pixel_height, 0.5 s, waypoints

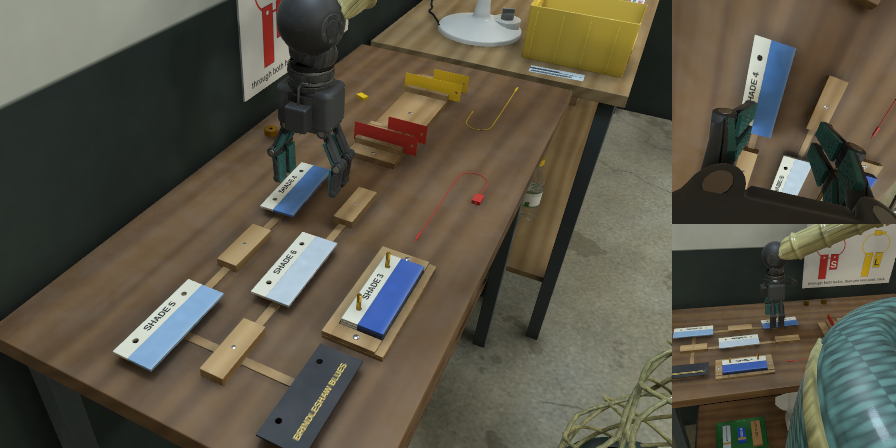R -22 508 777, 1 100 -1, 91 -1 -42, 77. Camera 580, 2 61 79, 100 -3 0

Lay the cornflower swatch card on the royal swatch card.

R297164060501499501500
